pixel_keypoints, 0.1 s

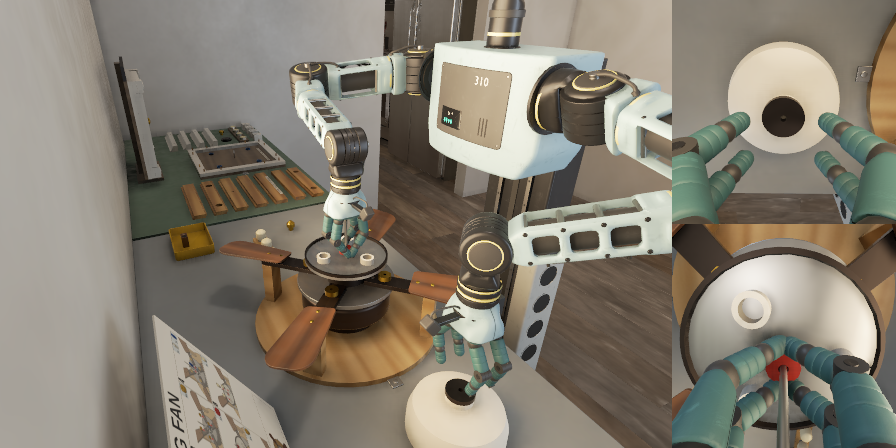R 20 50 910, 1 89 46, -87 23 -44, 0, tips 20 -3 130, 19 5 130, -19 3 130, -19 -4 129. L 201 222 671, 1 89 45, -42 -41 81, 54, tips 19 35 131, 19 -35 131, -19 -35 131, -19 35 131. Base. Camera 631, -1 -89 -46

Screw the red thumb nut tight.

R509456499514534494503534505t499511494i500484491m500483490r500515492 L638619500613691497643735503i500500500m500500500r500500500 B500500500
